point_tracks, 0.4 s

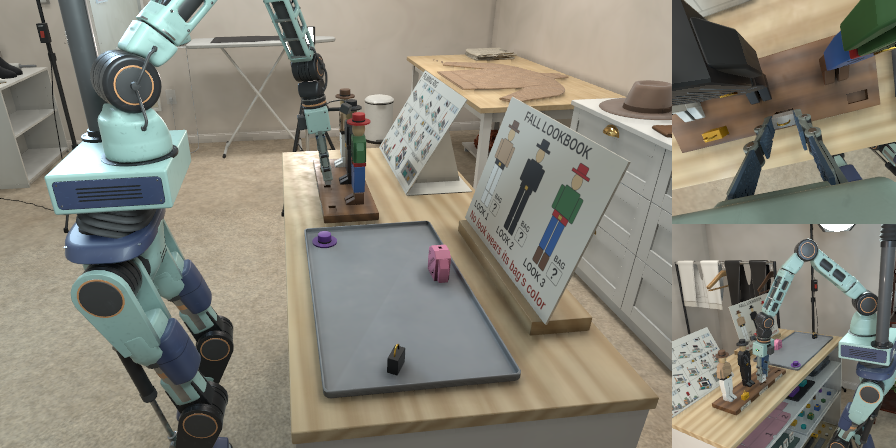R -27 -149 1426, 16 88 46, 10 45 -89, 35. Base. Camera 586, -2 -89 -45
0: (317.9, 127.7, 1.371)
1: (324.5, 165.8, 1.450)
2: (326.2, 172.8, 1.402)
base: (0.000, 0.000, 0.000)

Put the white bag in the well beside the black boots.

0: (317.7, 130.0, 1.374)
1: (324.4, 168.4, 1.450)
2: (325.9, 174.4, 1.408)
